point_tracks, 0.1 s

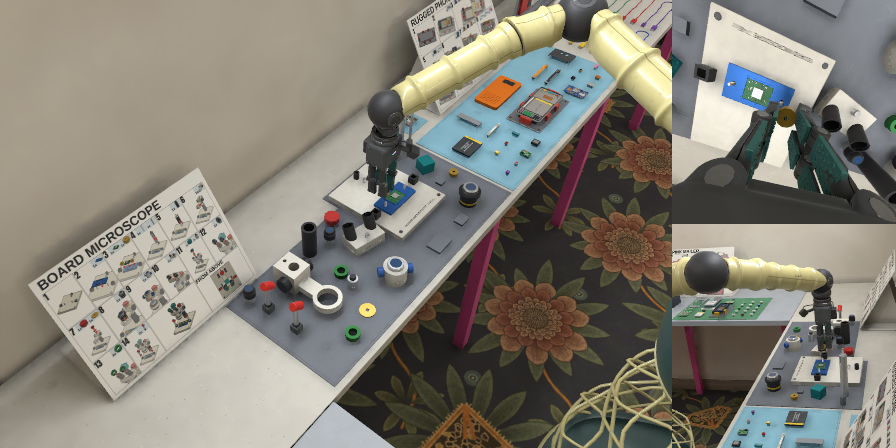R 113 -98 1606, 0 69 73, -56 60 -57, 23. Camera 1204, 0 -68 -73
0: (383.0, 146.7, 1.519)
1: (384.7, 178.9, 1.619)
2: (375.7, 188.8, 1.594)

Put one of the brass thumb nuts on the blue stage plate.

0: (384.3, 148.9, 1.530)
1: (384.7, 181.4, 1.628)
2: (378.3, 189.9, 1.606)
